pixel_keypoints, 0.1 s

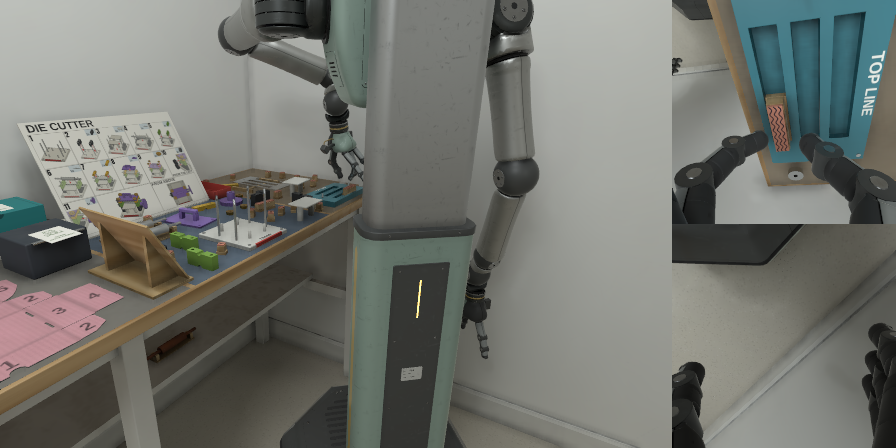R 421 360 1311, 3 94 35, -30 -33 90, 126, tips 0 -75 145, 23 74 147, 0 74 147, -23 74 147. L 30 -161 1367, 13 87 47, -76 -22 62, 25, tips 0 22 145, 23 -99 132, 0 -20 147, -23 -102 129. Base. Camera 1207, 2 -94 -34

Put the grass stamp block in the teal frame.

R635620500646690500619650500t500500500i500500500m500500500r500500500 L493372496495425495503429481t500500500i500497497m500500500r500500501 B500500500
